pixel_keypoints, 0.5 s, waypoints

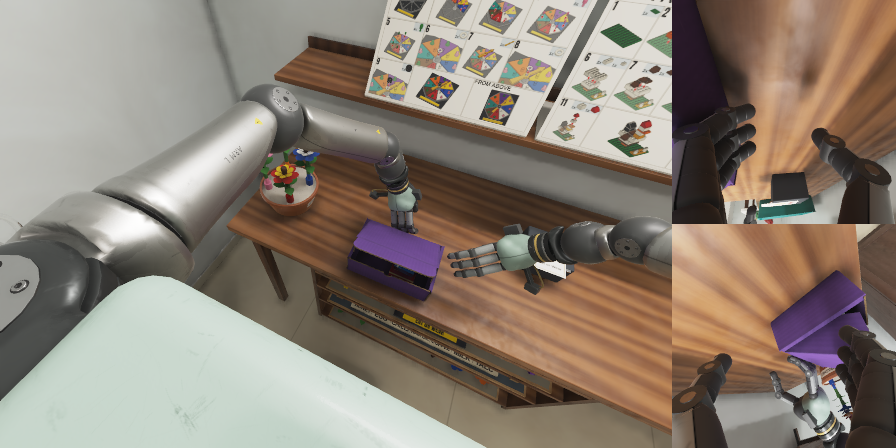R 348 81 701, -47 20 86, -82 26 -51, 115, tips 0 -67 145, 23 65 147, 0 65 147, -23 65 147. L 232 -17 852, 42 57 70, 39 -81 43, 60, tips 0 39 145, 23 -38 146, 0 -38 146, -23 -38 146. Base. Camera 1500, 0 -58 -81

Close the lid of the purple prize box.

R699498370661488397636552406t500500500i500500500m500500500r500500500 L556451504570472505562506501t500501500i500499500m500500500r500500500 B500500500
